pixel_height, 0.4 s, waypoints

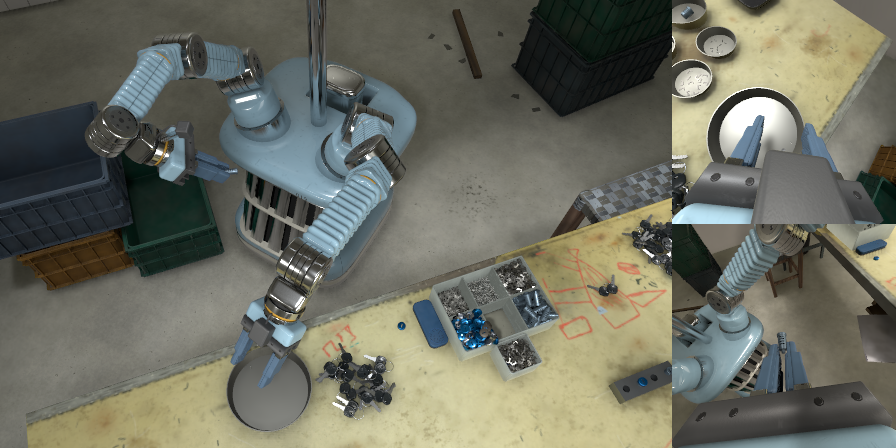R -219 901 680, 73 67 12, 16 -1 -99, 11. L -133 966 302, -42 75 -52, -78 0 63, 55. Camera 1028, 1 85 53, 100 -1 0

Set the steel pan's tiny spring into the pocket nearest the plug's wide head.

R220171127500500500498 L258375053499463500500
